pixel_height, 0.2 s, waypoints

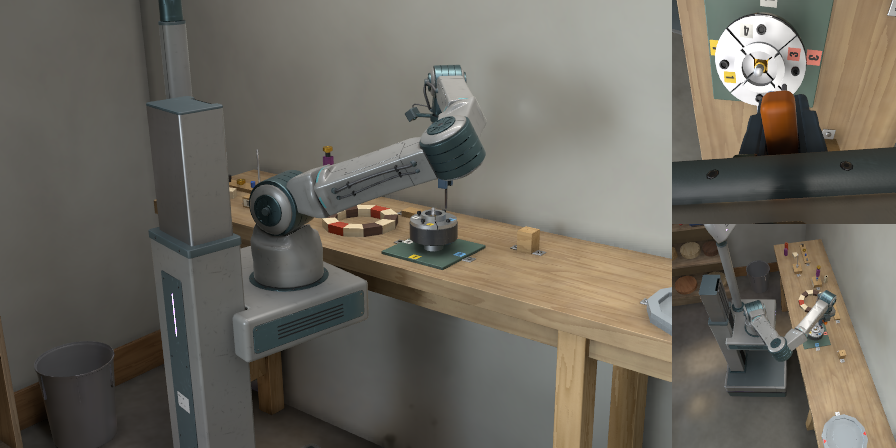R 223 560 1920, -1 100 0, 52 1 86, 17. Base. Camera 720, -1 32 95, 100 4 0

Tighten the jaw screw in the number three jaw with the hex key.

R444180160501447500483 B500500500
